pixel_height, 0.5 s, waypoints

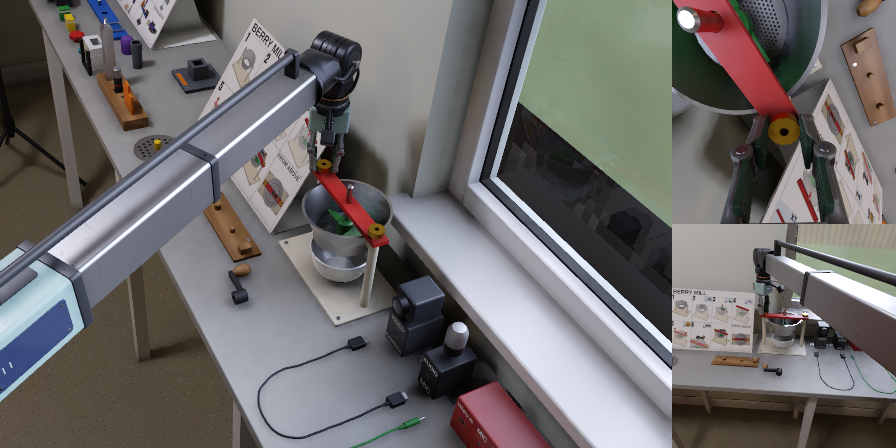R 61 885 1198, 0 100 0, -100 0 -1, 28. Camera 1089, 6 65 75, 100 -9 0

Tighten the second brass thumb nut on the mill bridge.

R323162204500532500491
